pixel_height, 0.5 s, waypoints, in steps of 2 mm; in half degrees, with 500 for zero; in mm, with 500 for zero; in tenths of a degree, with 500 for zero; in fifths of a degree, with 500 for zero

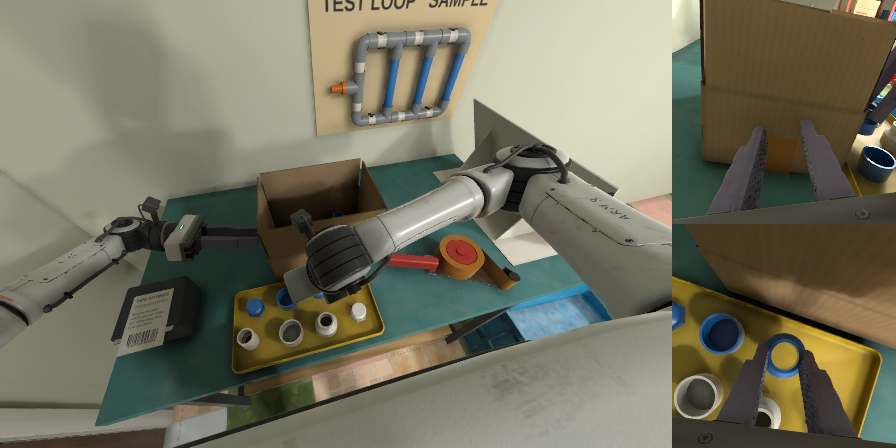R -36 466 216, -15 94 31, 90 0 43, 32. L -207 450 335, 96 24 16, 24 -32 -92, 35. Base. Head -14 50. Camera 1338, 0 77 64, 100 0 0

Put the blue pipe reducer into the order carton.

R314222525484522510468 L252236444 B500500500
